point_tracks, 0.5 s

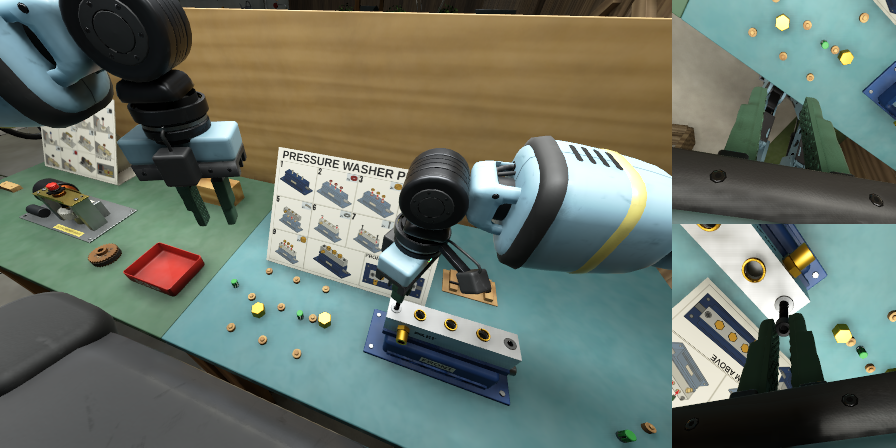R 111 113 423, 0 73 68, -71 48 -52, 10. L -168 -13 353, 0 73 68, 100 -6 6, 28. Base. Camera 545, 0 -73 -68
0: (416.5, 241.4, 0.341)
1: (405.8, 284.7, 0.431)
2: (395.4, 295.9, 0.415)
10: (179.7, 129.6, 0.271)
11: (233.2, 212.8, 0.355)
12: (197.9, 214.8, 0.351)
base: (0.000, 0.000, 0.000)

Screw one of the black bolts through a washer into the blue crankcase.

0: (411.9, 257.2, 0.363)
1: (401.0, 297.0, 0.450)
2: (394.3, 304.4, 0.439)
